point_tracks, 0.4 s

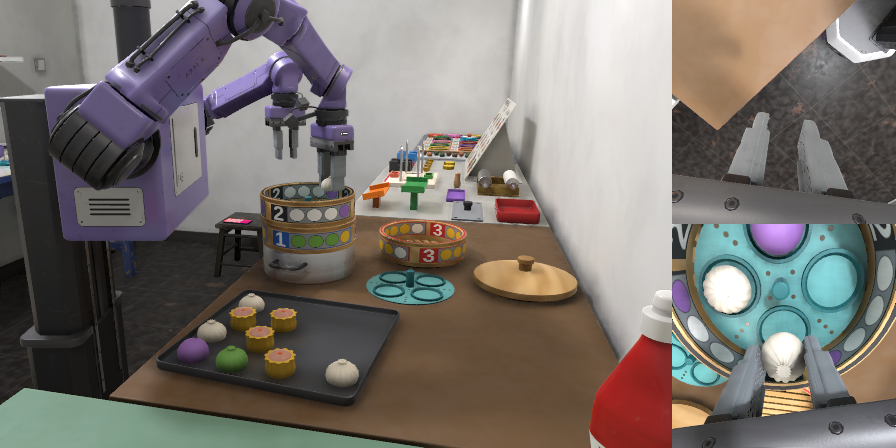R -9 -87 1170, 0 96 27, -53 -23 81, 38. L -130 -182 1446, 0 96 26, -92 11 -39, 29. Base. Camera 1303, 0 -96 -27
0: (330.5, 124.2, 1.137)
1: (337.9, 184.2, 1.146)
2: (323.5, 179.6, 1.193)
10: (284.1, 105.8, 1.414)
11: (276.2, 153.4, 1.437)
12: (294.1, 152.4, 1.456)
base: (0.000, 0.000, 0.000)

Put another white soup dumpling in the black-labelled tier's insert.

0: (330.6, 143.0, 1.148)
1: (337.9, 202.3, 1.157)
2: (323.7, 197.0, 1.203)
10: (284.2, 105.9, 1.414)
11: (276.3, 153.5, 1.437)
12: (294.2, 152.4, 1.456)
